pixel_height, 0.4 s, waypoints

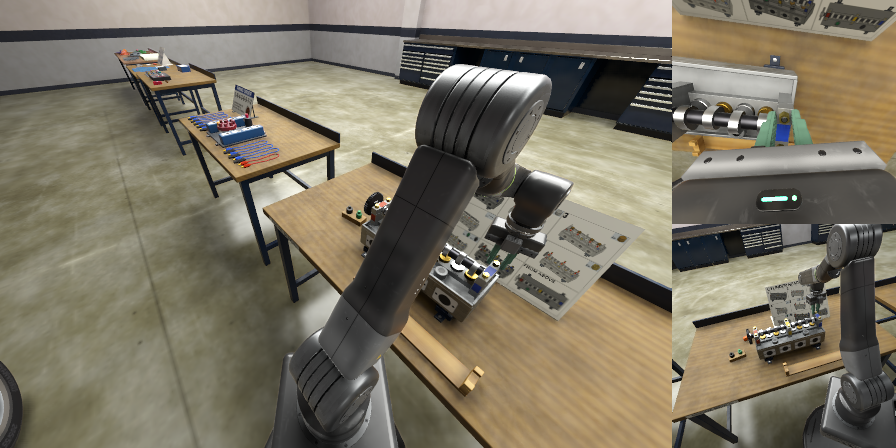R 436 506 424, 0 100 0, 77 0 -63, 21. Base. Camera 703, 0 66 75, 100 0 0

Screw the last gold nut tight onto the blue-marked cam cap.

R497261197501454500500 B500500500
